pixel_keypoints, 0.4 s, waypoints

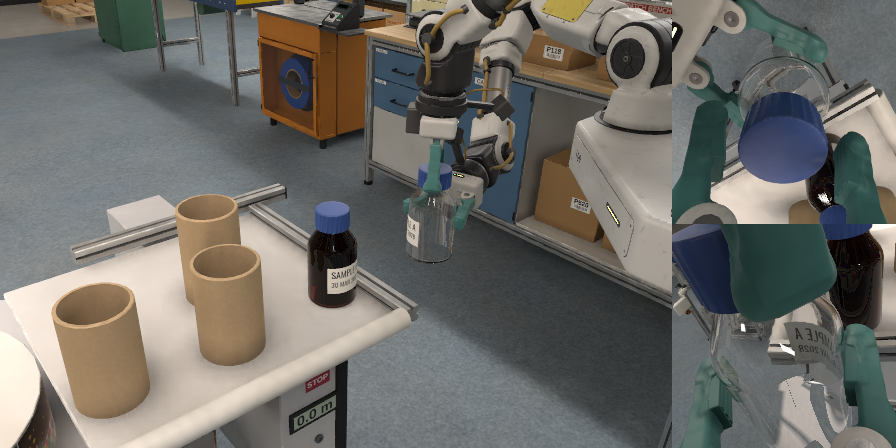R 146 -17 929, -59 50 -64, -80 -28 52, 68. L 142 -73 892, 0 88 47, -23 46 -86, 66. Camera 1516, 0 -88 -47

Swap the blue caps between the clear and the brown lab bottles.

R633428500619492504575471496 L605299498596434514599411484
